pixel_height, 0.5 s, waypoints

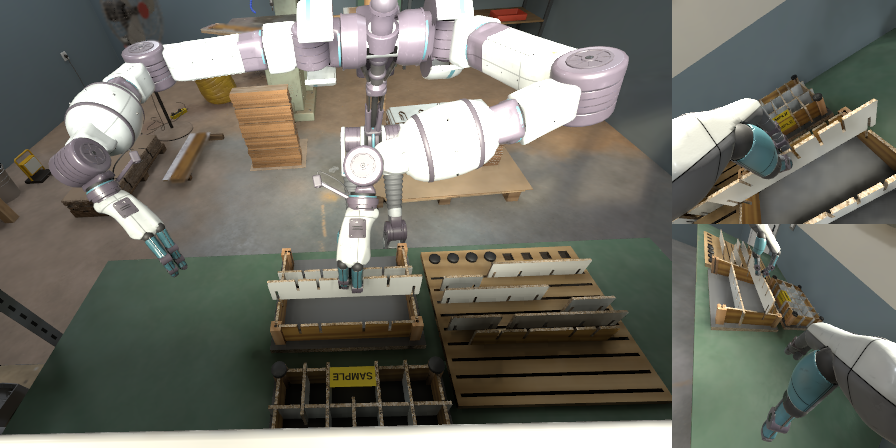R -456 585 512, 0 100 0, 75 0 -66, 119, tips 21 -14 152, 30 130 154, 6 130 155. L -7 610 429, -7 100 -6, 4 6 100, 1, tips 21 -47 153, 29 -69 155, 5 -68 154. Base. Camera 772, -4 71 70, 100 6 0

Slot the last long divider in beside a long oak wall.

R162250186t500500500i500500500m500500500 L348286133501500500499t500489497i500508497m501505498 B500500500
